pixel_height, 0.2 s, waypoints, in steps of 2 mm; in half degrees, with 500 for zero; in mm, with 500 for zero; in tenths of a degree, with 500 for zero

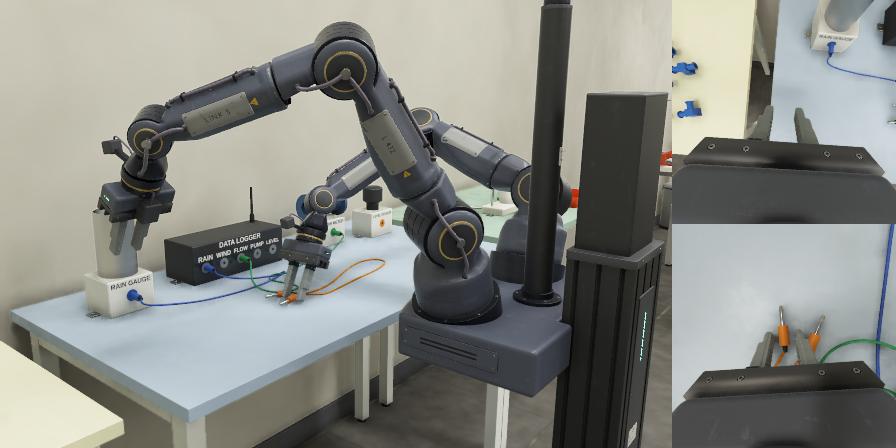R -98 483 1361, -27 88 -39, -82 0 58, 30. L -360 280 1049, -36 88 30, 65 1 76, 30. Base. Camera 1259, 0 23 97, 100 1 0

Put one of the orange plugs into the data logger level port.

R293293388500500500470 L125243489500500500500 B500500500
